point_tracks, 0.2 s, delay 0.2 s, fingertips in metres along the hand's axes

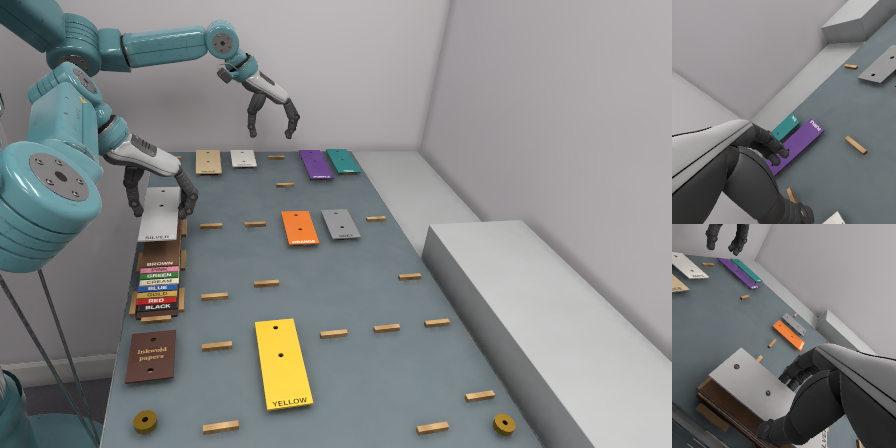R -295 -26 794, -13 82 56, 97 -2 25, 52, tips 15 15 126, 21 82 125, 4 82 125. L -149 -212 1093, -10 84 53, -96 5 -26, 65, tips 15 -7 124, 22 -86 126, 4 -87 126. Base. Camera 512, 10 -85 -52
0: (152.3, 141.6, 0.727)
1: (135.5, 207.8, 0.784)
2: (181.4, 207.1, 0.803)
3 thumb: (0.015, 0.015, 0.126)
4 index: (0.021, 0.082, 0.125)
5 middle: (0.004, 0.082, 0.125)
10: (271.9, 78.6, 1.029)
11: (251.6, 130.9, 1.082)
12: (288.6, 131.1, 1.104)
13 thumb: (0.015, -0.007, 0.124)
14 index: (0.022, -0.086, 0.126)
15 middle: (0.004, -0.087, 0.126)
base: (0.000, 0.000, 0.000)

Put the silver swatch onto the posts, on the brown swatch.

0: (152.9, 144.7, 0.730)
1: (140.8, 210.4, 0.789)
2: (177.3, 209.7, 0.804)
3 thumb: (0.015, 0.022, 0.125)
4 index: (0.021, 0.079, 0.125)
5 middle: (0.004, 0.079, 0.125)
10: (271.9, 78.6, 1.029)
11: (251.6, 130.9, 1.082)
12: (288.7, 131.1, 1.104)
